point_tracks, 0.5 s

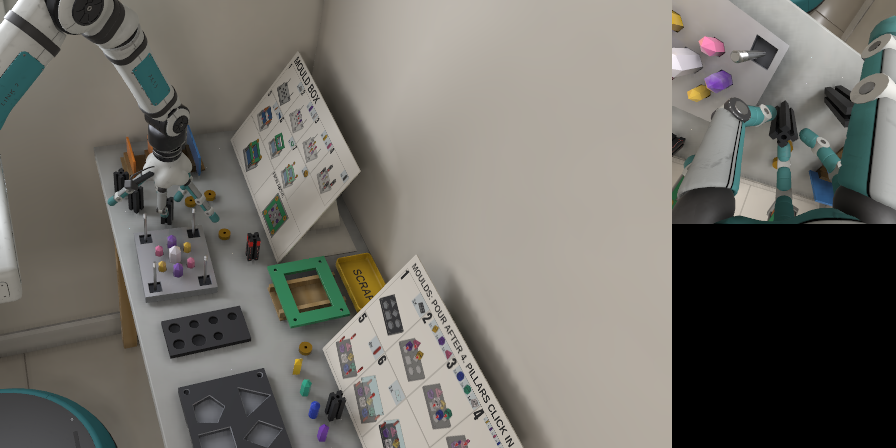R -376 -47 1735, -15 68 72, 7 -72 69, 41, tips 0 -28 147, 113 -36 129, 17 23 147, -17 23 146, -113 -37 129. Base. Camera 1335, 15 -68 -72
0: (166.4, 162.4, 1.649)
1: (163.4, 211.5, 1.714)
2: (169.5, 192.3, 1.757)
3: (0.000, -0.028, 0.147)
4: (0.113, -0.036, 0.129)
5: (0.017, 0.023, 0.147)
6: (-0.017, 0.023, 0.146)
7: (-0.113, -0.037, 0.129)
base: (0.000, 0.000, 0.000)

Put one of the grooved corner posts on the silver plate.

0: (166.4, 162.5, 1.649)
1: (164.0, 209.7, 1.718)
2: (168.9, 194.1, 1.752)
3: (0.000, -0.022, 0.147)
4: (0.112, -0.036, 0.129)
5: (0.012, 0.017, 0.147)
6: (-0.013, 0.019, 0.146)
7: (-0.113, -0.037, 0.130)
